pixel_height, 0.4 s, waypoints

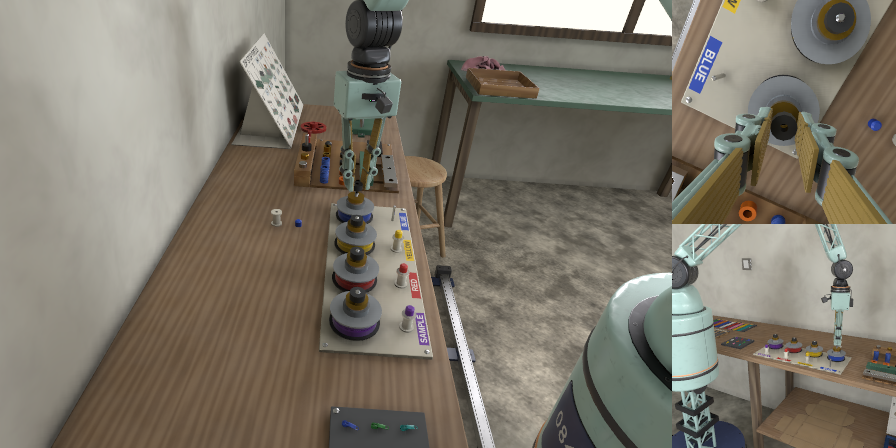R 81 492 953, 0 100 0, -95 0 -31, 27. Base. Camera 610, 3 55 84, 100 -6 0

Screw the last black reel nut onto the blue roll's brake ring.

R356182107500500500492 B500500500
